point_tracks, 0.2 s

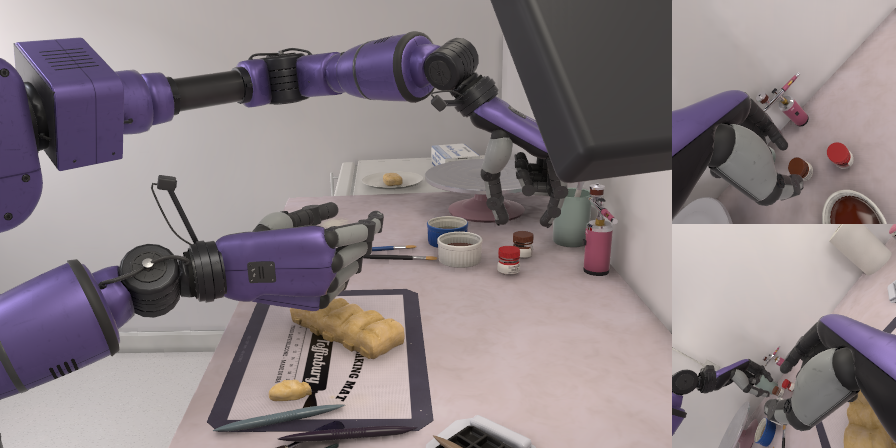R 23 -13 1049, 55 -33 77, 83 17 -53, 37, tips 26 38 218, 27 126 219, 11 76 130, -17 70 115, -38 68 104. L 381 -18 1275, 6 94 33, -94 -5 33, 35, tips 26 -39 218, 26 -125 219, 11 -76 130, -17 -70 115, -37 -68 105. Camera 506, -6 -94 -32
0: (306.1, 240.3, 0.957)
1: (334.4, 212.5, 1.064)
2: (363.3, 218.2, 1.034)
3: (0.026, 0.038, 0.218)
4: (0.027, 0.126, 0.219)
5: (0.011, 0.076, 0.130)
6: (-0.017, 0.070, 0.115)
7: (-0.038, 0.068, 0.104)
10: (525.7, 156.0, 1.235)
11: (509.5, 213.3, 1.284)
12: (537.7, 214.6, 1.266)
13: (0.026, -0.039, 0.218)
14: (0.026, -0.125, 0.219)
15: (0.011, -0.076, 0.130)
16: (-0.017, -0.070, 0.115)
17: (-0.037, -0.068, 0.105)

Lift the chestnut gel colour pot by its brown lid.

0: (306.0, 240.2, 0.957)
1: (334.2, 212.4, 1.064)
2: (363.3, 218.1, 1.034)
6: (-0.018, 0.070, 0.115)
7: (-0.037, 0.068, 0.104)
10: (524.8, 163.8, 1.243)
11: (510.3, 220.5, 1.290)
12: (534.2, 221.9, 1.275)
13: (0.026, -0.047, 0.217)
14: (0.026, -0.121, 0.219)
15: (0.011, -0.076, 0.129)
16: (-0.017, -0.071, 0.115)
17: (-0.037, -0.068, 0.104)
